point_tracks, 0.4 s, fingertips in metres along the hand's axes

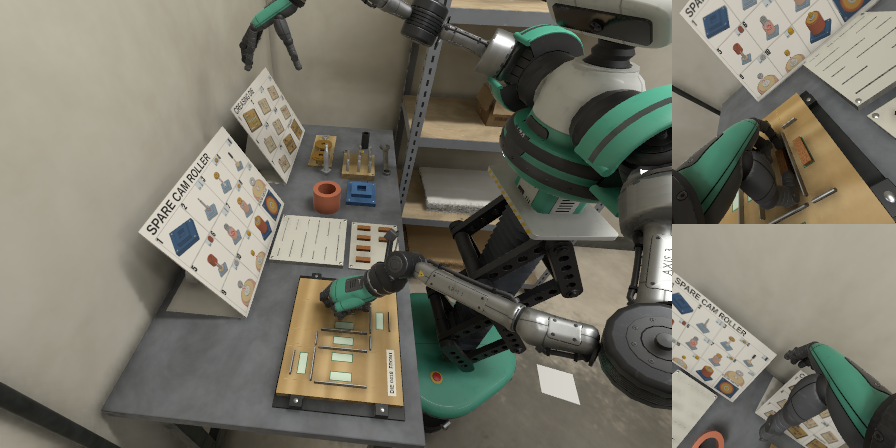R -148 -373 725, 0 74 67, -100 0 1, 96, tips 15 -12 123, 21 106 124, 4 106 125, -13 107 122, -28 104 102. L 21 198 721, -3 73 68, 100 8 -4, 22, tips 17 -21 107, 17 -72 108, 6 -45 63, -10 -43 56, -22 -42 51. Base. Camera 657, 3 -73 -68
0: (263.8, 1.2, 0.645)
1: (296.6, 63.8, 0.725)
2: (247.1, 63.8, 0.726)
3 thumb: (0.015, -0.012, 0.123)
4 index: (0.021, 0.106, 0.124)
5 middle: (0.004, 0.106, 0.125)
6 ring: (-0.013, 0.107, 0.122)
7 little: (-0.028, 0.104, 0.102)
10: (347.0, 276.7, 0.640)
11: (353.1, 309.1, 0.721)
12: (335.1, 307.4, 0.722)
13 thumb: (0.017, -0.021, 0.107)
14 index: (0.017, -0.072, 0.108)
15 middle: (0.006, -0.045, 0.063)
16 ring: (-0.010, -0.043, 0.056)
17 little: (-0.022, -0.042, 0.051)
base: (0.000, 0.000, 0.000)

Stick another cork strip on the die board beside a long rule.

0: (263.7, 1.3, 0.645)
1: (296.5, 63.9, 0.725)
2: (247.0, 63.9, 0.726)
10: (346.8, 276.9, 0.640)
11: (355.0, 309.4, 0.721)
12: (333.1, 307.3, 0.723)
13 thumb: (0.016, -0.014, 0.108)
14 index: (0.016, -0.079, 0.108)
15 middle: (0.006, -0.045, 0.065)
16 ring: (-0.010, -0.042, 0.057)
17 little: (-0.022, -0.041, 0.052)
